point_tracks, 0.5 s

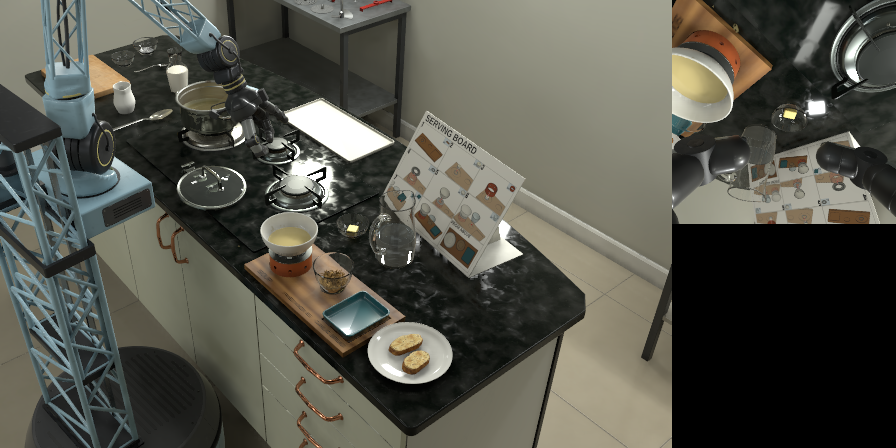R -183 -208 2125, 41 80 44, 14 -53 84, 49, tips 0 -37 159, 30 125 157, 0 35 161, -30 125 157. Base. Camera 1367, 0 -80 -60
0: (246.0, 106.7, 2.073)
1: (263.9, 151.2, 2.096)
2: (269.3, 139.8, 2.154)
3: (0.000, -0.037, 0.159)
4: (0.030, 0.125, 0.157)
5: (0.000, 0.035, 0.161)
6: (-0.030, 0.125, 0.157)
base: (0.000, 0.000, 0.000)

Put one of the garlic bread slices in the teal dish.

0: (265.9, 120.3, 2.015)
1: (279.7, 167.2, 2.041)
2: (290.9, 153.7, 2.092)
4: (0.030, 0.124, 0.157)
